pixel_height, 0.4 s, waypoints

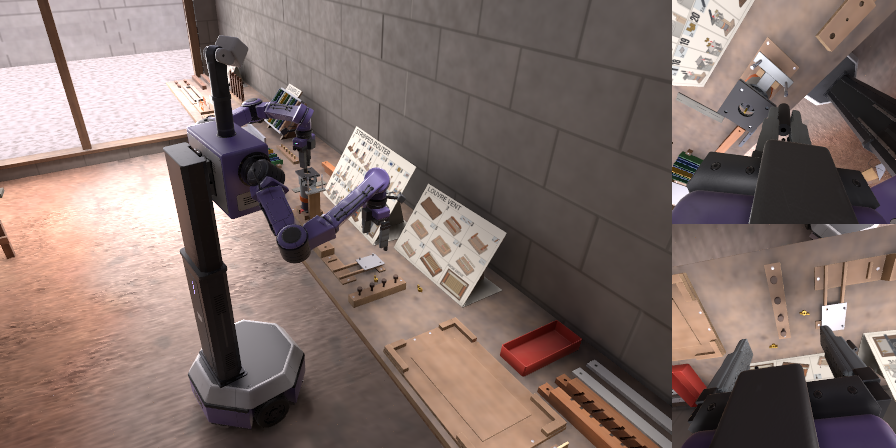R 123 879 1345, 0 100 0, -48 0 88, 94. L -136 830 1827, 0 100 1, -54 0 -84, 17. Base. Camera 1131, 0 52 85, 100 1 0

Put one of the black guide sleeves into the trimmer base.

R374235252 L306167286500500499483 B500500500
